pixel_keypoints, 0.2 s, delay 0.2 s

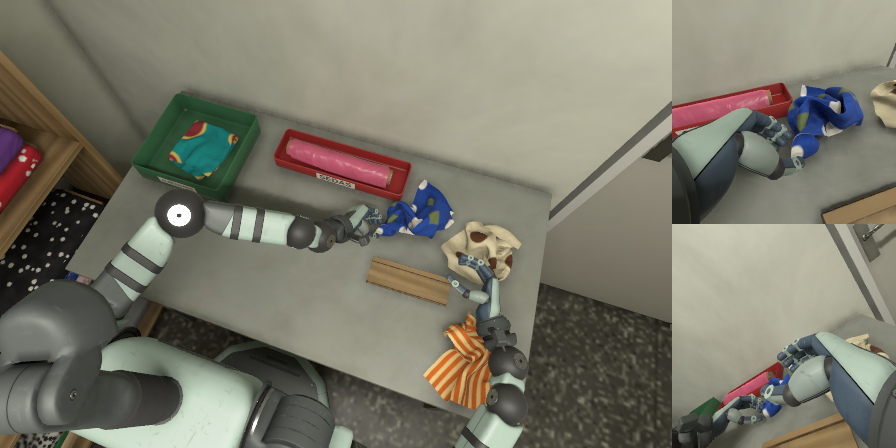R 254 93 822, -77 -58 28, 64 -70 32, 39, tips 12 14 105, 18 66 105, 3 66 106, -10 65 102. L 103 10 1002, 64 41 65, -17 90 -40, 27, tips 12 -20 104, 18 -59 105, 4 -59 105, -11 -59 102. Base. Camera 957, -1 -41 -91

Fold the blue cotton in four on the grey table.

R671620500614579501627552499t500501500i500500500m500500500r500500500 L513476507t500501500i500500500m500500500r500500500 B500500500
